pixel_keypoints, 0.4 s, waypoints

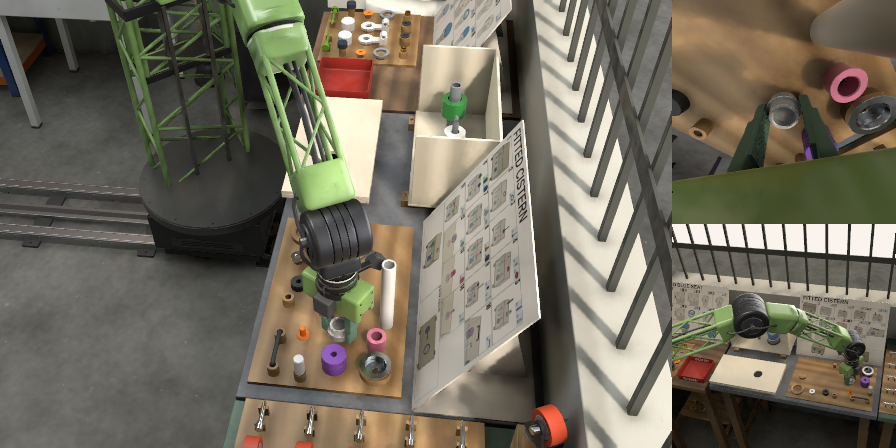R 6 184 1233, 2 70 71, 79 42 -44, 38. Base. Camera 1819, -2 -70 -71

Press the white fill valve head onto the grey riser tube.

R501569477491629477514650480 B500500500
